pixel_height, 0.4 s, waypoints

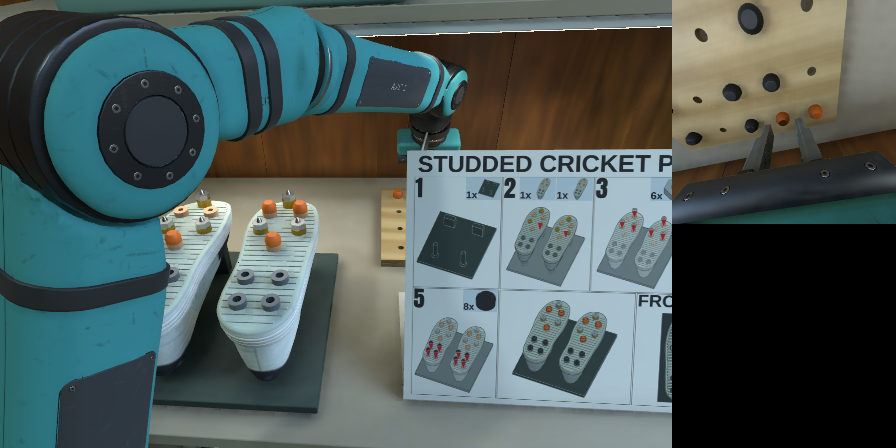R 158 423 779, 3 95 31, -100 0 10, 31. Base. Camera 478, -3 55 83, 100 5 0

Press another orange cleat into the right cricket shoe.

R422180055500500500500 B500500500
